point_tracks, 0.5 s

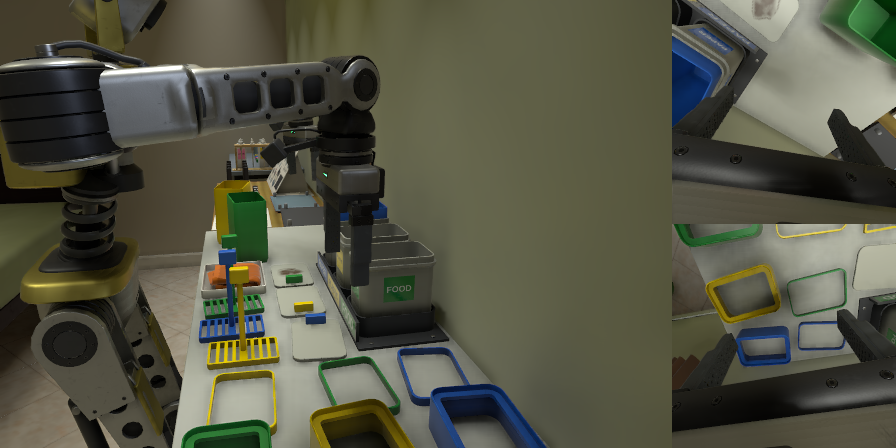R 11 42 602, 0 96 27, -26 -26 93, 110. L -84 -134 1247, 4 95 30, -59 -22 78, 104. Base. Camera 457, 0 -96 -27
0: (344.5, 161.4, 0.569)
1: (360.0, 275.9, 0.541)
2: (330.6, 241.3, 0.662)
10: (300.0, 124.7, 1.212)
11: (290.4, 168.4, 1.296)
12: (316.2, 174.9, 1.199)
base: (0.000, 0.000, 0.000)

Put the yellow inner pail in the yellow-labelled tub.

0: (344.5, 161.2, 0.569)
1: (360.0, 275.7, 0.541)
2: (330.6, 241.2, 0.662)
10: (266.7, 127.5, 1.285)
11: (253.7, 169.2, 1.358)
12: (288.4, 173.4, 1.294)
